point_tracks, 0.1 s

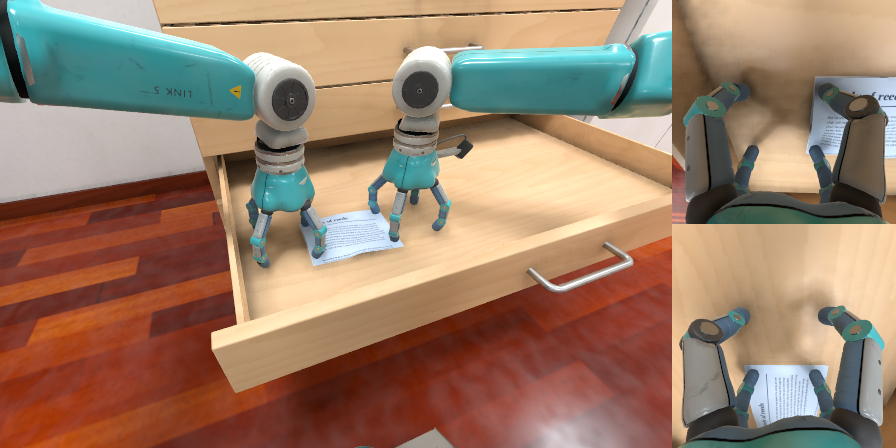R 118 -14 503, 5 76 65, -46 59 -66, 92, tips 0 -52 123, 53 0 123, 0 53 123, -53 0 123. L -76 23 454, -5 78 62, 47 -53 70, 92, tips 0 53 123, 53 0 123, 0 -53 123, -53 0 123. Camera 607, 0 -77 -64
0: (412.6, 150.2, 0.425)
1: (413.6, 197.2, 0.540)
2: (393.3, 235.0, 0.466)
3: (0.000, -0.052, 0.123)
4: (0.053, 0.000, 0.123)
5: (0.000, 0.053, 0.123)
6: (-0.053, 0.000, 0.123)
10: (280.2, 167.8, 0.379)
11: (305.2, 218.6, 0.493)
12: (262.1, 260.2, 0.414)
13: (0.000, 0.053, 0.123)
14: (0.053, 0.000, 0.123)
15: (0.000, -0.053, 0.123)
16: (-0.053, 0.000, 0.123)

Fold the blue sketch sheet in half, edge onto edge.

0: (411.5, 151.6, 0.427)
1: (413.4, 198.1, 0.541)
2: (393.1, 236.1, 0.468)
3: (0.000, -0.053, 0.123)
6: (-0.055, 0.000, 0.124)
10: (280.2, 169.0, 0.380)
11: (305.2, 219.5, 0.494)
12: (262.0, 261.4, 0.415)
